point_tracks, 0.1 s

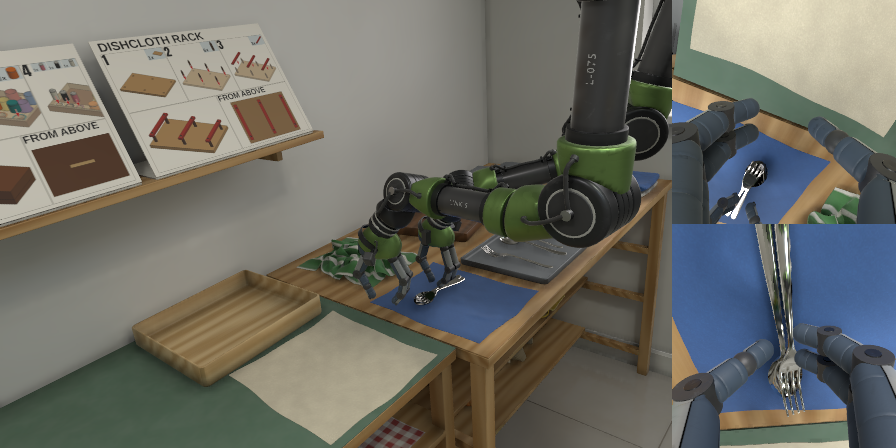R 243 129 1264, 9 94 33, 69 18 -70, 16, tips 0 -17 146, 12 16 147, -12 15 146. L 101 145 1101, 12 93 35, -90 -5 44, 39, tips 0 29 145, 12 -28 147, -12 -28 147. Base. Camera 635, -12 -93 -35
0: (434.8, 230.0, 1.225)
1: (430.2, 274.9, 1.276)
2: (442.6, 278.6, 1.251)
3: (0.000, -0.017, 0.146)
4: (0.012, 0.016, 0.147)
5: (-0.012, 0.015, 0.146)
10: (378.1, 239.6, 1.059)
11: (370.1, 290.7, 1.114)
12: (396.7, 293.9, 1.088)
13: (0.000, 0.029, 0.145)
14: (0.012, -0.028, 0.147)
15: (-0.012, -0.028, 0.147)
base: (0.000, 0.000, 0.000)

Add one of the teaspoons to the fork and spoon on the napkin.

0: (439.3, 221.2, 1.226)
1: (434.9, 266.2, 1.279)
2: (446.6, 270.1, 1.252)
5: (-0.012, 0.016, 0.147)
10: (378.2, 239.6, 1.059)
11: (370.1, 290.7, 1.114)
12: (396.8, 293.8, 1.088)
14: (0.012, -0.028, 0.146)
15: (-0.012, -0.028, 0.146)
